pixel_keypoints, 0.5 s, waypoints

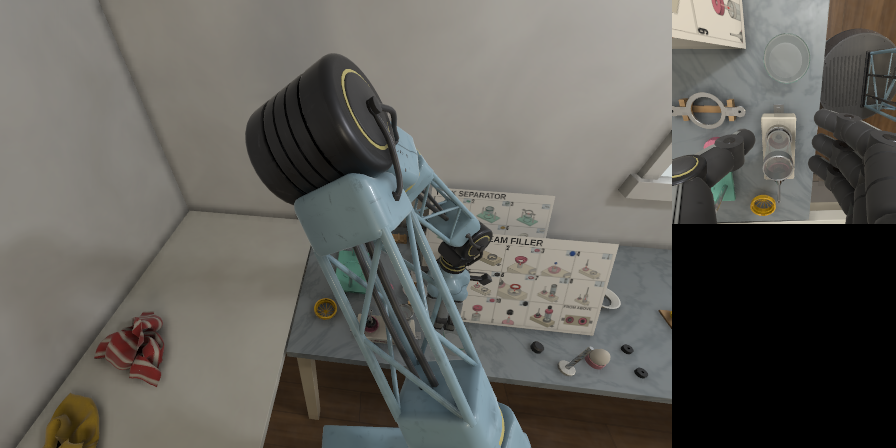R 270 229 834, -2 75 66, -17 65 -74, 65, tips 0 -46 176, 30 42 178, 0 43 178, -30 42 178. Base. Camera 1736, 0 -73 -68

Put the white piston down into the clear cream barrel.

R655596473630621468652655479t500500500i500500499m500500500r500499499 B500500500
